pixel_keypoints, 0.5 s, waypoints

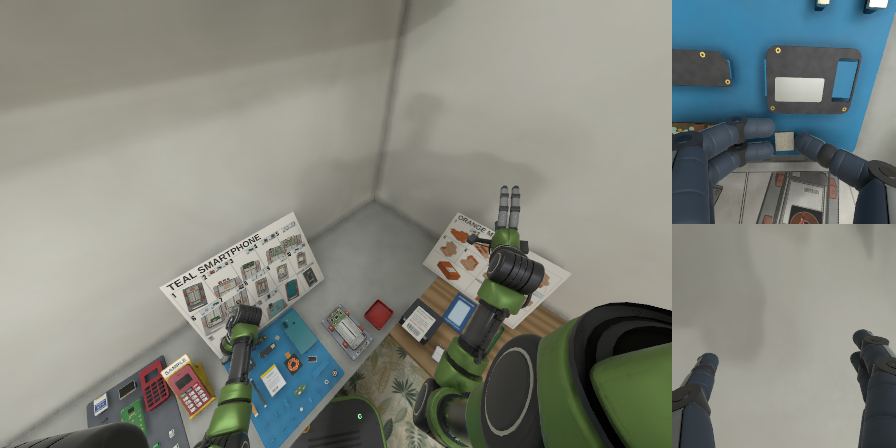R 470 -40 628, 34 -81 48, -33 -58 -74, 126, tips 0 -75 146, 12 74 147, -12 74 147. L -349 487 847, -3 70 71, -77 43 -46, 17, tips 0 17 130, 12 -16 131, -12 -16 131. Base. Camera 1707, 0 -68 -73

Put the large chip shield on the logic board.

R666532501t500500500i500500500m500500500 L398675502405693506410687497t500493500i500508500m500508500 B500500500
